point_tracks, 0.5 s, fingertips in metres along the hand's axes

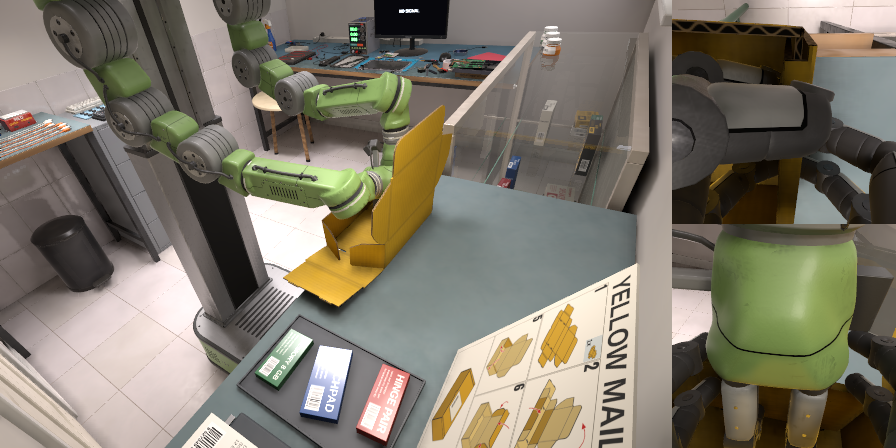R 156 -117 874, 56 -24 79, 82 5 -56, 91, tips 18 -54 147, 18 52 148, -18 55 147, -18 -57 147. L 168 -68 912, 20 84 51, 58 -52 63, 4, tips 19 13 143, 18 -7 141, -18 -8 142, -18 12 143. Base. Camera 544, -10 -79 -61
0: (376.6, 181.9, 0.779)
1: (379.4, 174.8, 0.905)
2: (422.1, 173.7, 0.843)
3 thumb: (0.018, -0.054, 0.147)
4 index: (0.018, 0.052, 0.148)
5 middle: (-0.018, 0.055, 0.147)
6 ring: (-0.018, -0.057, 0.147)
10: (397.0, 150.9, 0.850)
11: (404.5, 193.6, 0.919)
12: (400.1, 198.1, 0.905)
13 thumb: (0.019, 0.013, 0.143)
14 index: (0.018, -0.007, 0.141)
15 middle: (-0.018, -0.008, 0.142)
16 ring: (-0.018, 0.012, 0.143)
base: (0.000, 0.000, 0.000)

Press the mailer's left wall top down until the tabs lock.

0: (347.2, 189.8, 0.699)
1: (352.6, 184.0, 0.829)
2: (401.6, 185.0, 0.764)
3 thumb: (0.018, -0.058, 0.146)
4 index: (0.018, 0.058, 0.147)
5 middle: (-0.018, 0.058, 0.146)
6 ring: (-0.018, -0.058, 0.147)
10: (397.2, 150.7, 0.848)
11: (404.6, 193.1, 0.919)
12: (400.1, 197.7, 0.904)
13 thumb: (0.019, 0.014, 0.142)
14 index: (0.018, -0.008, 0.141)
15 middle: (-0.018, -0.009, 0.142)
